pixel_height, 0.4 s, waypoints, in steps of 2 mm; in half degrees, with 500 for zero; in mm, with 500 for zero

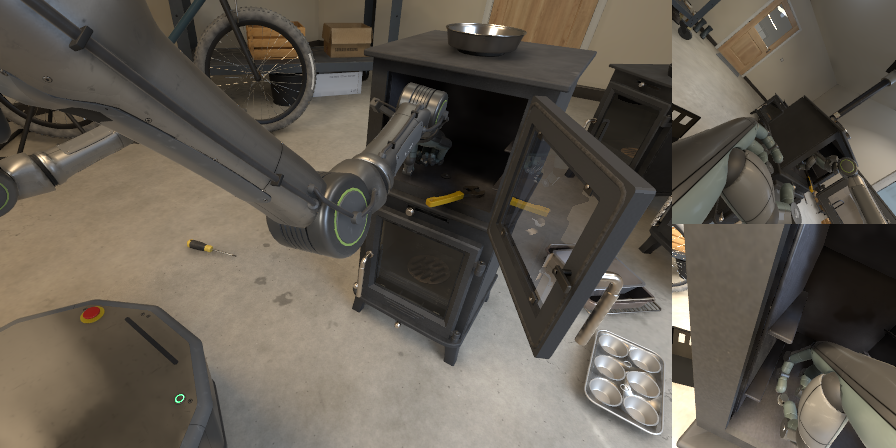R 190 414 796, -11 97 19, 60 -9 79, 0, tips 11 43 128, 31 65 130, 8 53 88, -12 48 78, -25 47 70. L -218 319 808, 81 0 -59, -59 -1 -81, 19, tips 20 -30 128, 20 -82 130, 7 -51 88, -12 -48 78, -26 -47 71. Camera 921, 2 59 81, 100 -3 0

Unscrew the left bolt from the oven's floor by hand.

R408168254500500500507t509494500i491507500m500500500r500500500l500500500 L236124301500500500501t500500500i500500500m500500500r500500499l500500499
